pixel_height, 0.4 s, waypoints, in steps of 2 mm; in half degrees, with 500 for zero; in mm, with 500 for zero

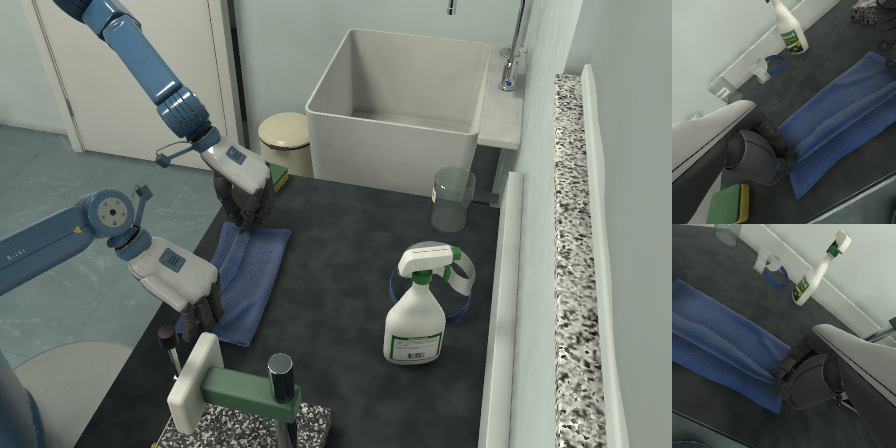R -267 919 755, -2 100 1, 96 2 -27, 2, tips 21 54 176, 30 79 178, 5 77 178, -18 77 173, -40 78 155. L -205 916 1021, -3 100 0, -96 -3 28, 0, tips 21 -55 176, 30 -72 179, 6 -76 178, -18 -76 173, -41 -80 156. Camera 1775, 0 67 74, 100 0 0

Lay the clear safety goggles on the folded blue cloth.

R194313428500500500534t500483501i500516500m500518500r500520500l501521500 L243218435501500504536t500517501i500478500m500480500r500481500l502482499
